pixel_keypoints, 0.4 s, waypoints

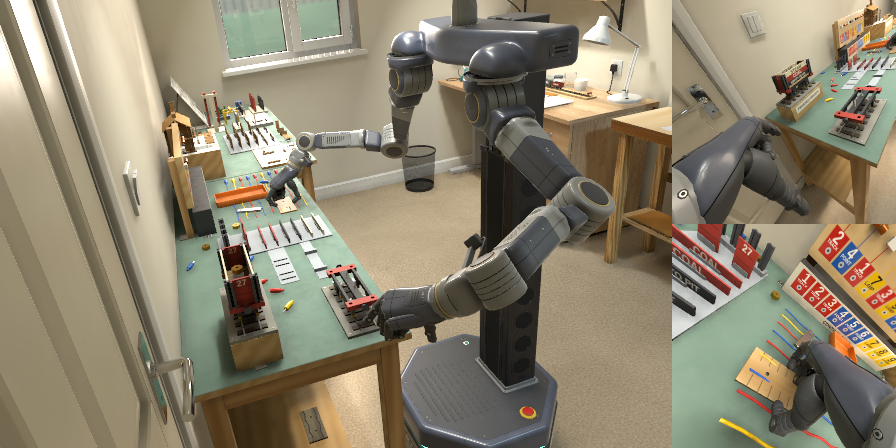R -180 -67 1842, 11 89 44, -95 22 -21, 33, tips 15 13 111, 15 79 111, 6 44 72, -10 40 65, -21 39 58. L 112 186 921, -5 68 73, 97 22 -13, 72, tips 15 12 123, 15 -106 123, 6 -43 75, -10 -40 66, -21 -39 60. Base. Camera 719, -11 -89 -43

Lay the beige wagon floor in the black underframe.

R443421499454467498443471500t501504499i501496499m500500496r500500497l500501497 L572595501588664500534644501t500500500i501500500m500500500l501500499 B500500500
